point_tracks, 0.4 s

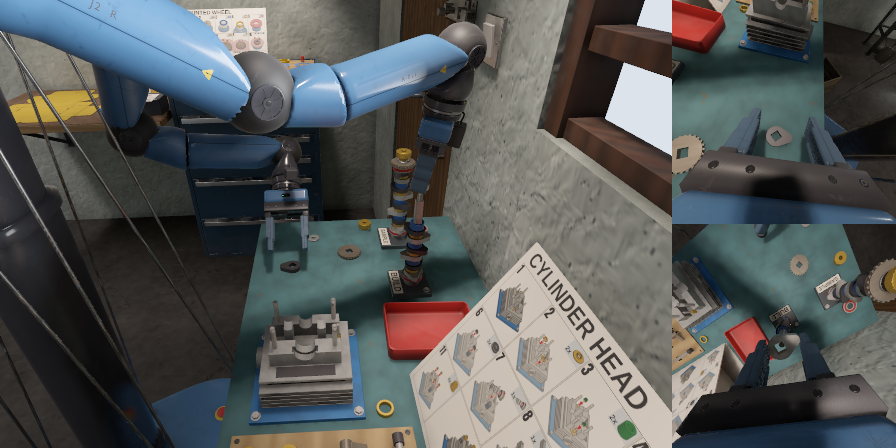R 154 -82 751, -14 80 58, 31 -52 80, 43. L -104 47 900, 6 95 -29, -100 5 -5, 62. Base. Camera 589, -2 -84 -54
0: (439.4, 114.4, 0.681)
1: (417.6, 185.6, 0.725)
2: (422.8, 170.5, 0.776)
10: (285.6, 193.0, 0.935)
11: (268.0, 245.7, 0.898)
12: (306.1, 243.7, 0.902)
base: (0.000, 0.000, 0.000)

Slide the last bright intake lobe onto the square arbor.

0: (439.4, 115.6, 0.682)
1: (417.9, 185.3, 0.730)
2: (422.1, 172.5, 0.773)
10: (286.0, 197.9, 0.942)
11: (268.2, 250.3, 0.905)
12: (306.0, 248.5, 0.908)
